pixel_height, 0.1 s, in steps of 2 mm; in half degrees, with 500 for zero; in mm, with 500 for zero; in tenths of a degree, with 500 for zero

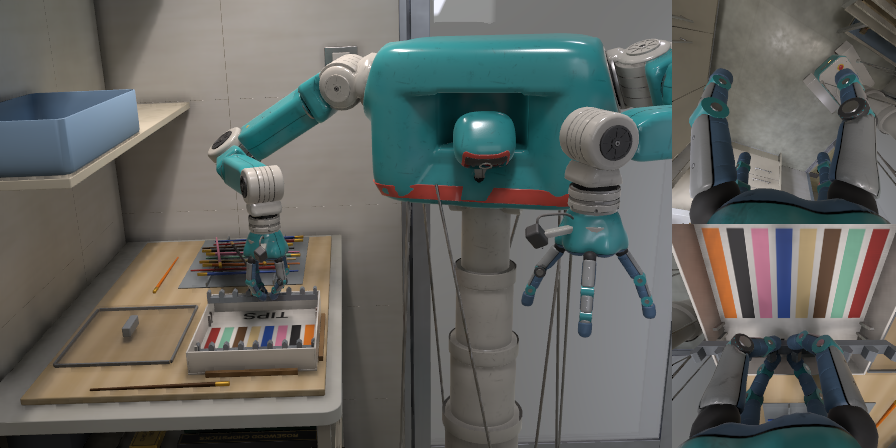R -151 525 1276, -1 100 -2, -70 1 71, 14, tips 0 -13 121, 14 0 122, 0 14 123, -14 0 122. L 305 377 837, 0 100 0, -94 0 35, 126, tips 0 73 123, 73 0 123, 0 -73 123, -73 0 123. Base. Camera 1387, -1 29 96, 100 4 0

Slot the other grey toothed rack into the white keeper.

R268293429501500501487t500517490i473501481m500471478r527501481 B500500500
